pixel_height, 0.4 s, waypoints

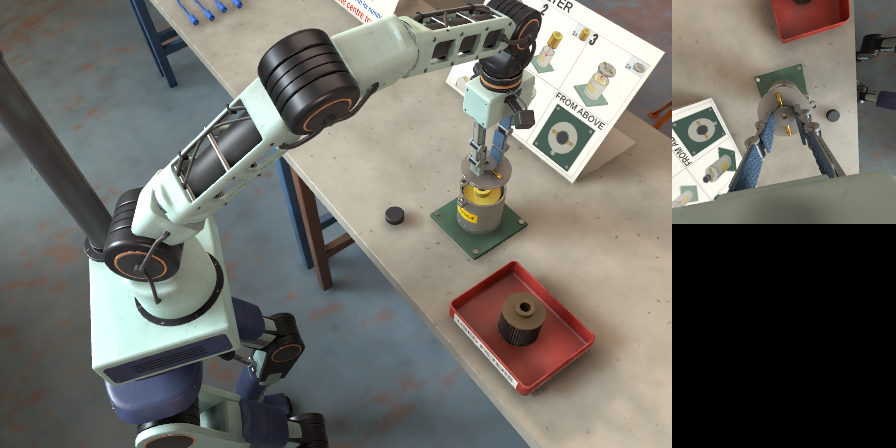R 194 806 724, 0 100 0, -84 0 -55, 33. Base. Camera 995, -8 80 59, 99 10 0

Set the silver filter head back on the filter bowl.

R486164174500500500467
